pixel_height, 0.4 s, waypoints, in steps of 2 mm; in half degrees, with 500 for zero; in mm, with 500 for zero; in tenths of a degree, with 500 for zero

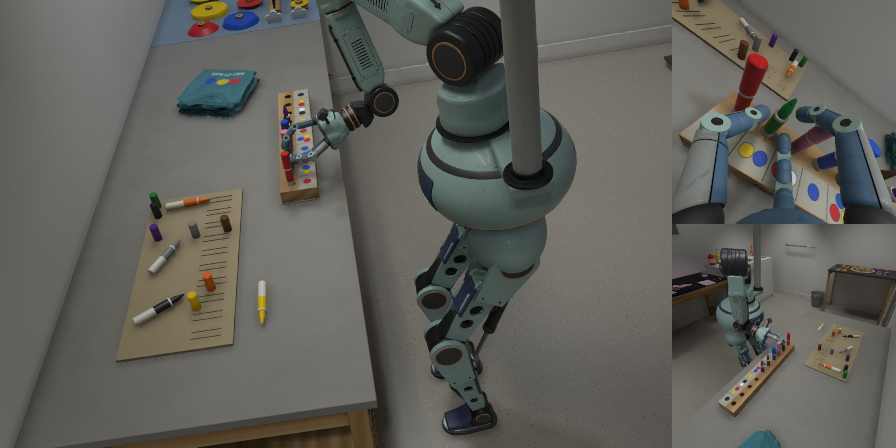R -222 856 1299, -91 33 -26, -28 0 96, 35, tips 0 -27 147, 20 13 146, -22 13 146. Base. Camera 1720, -9 64 76, 99 13 0

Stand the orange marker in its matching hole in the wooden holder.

R299128463530471497501t500500500i502500501m500500500 B500500500
